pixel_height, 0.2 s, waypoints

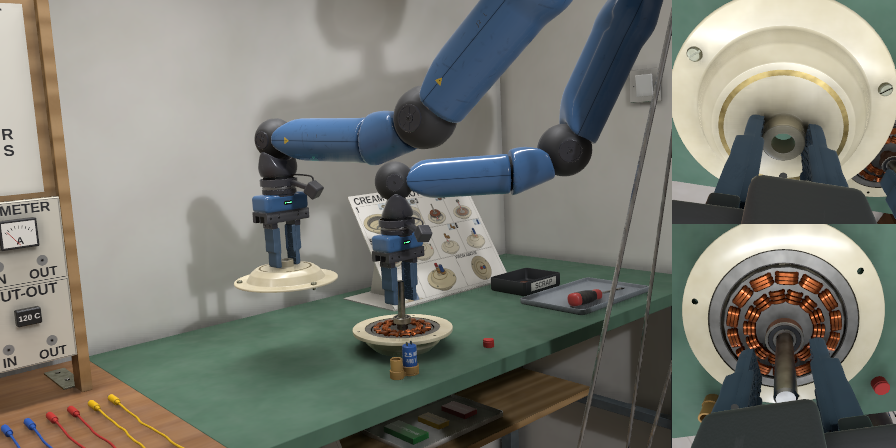R 105 333 1356, 0 100 0, 77 0 63, 40. L -111 239 1313, 0 100 0, 78 0 63, 32. Base. Camera 438, -1 14 99, 100 6 0

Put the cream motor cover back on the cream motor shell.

R399281133500500500500 L284257202500500500468
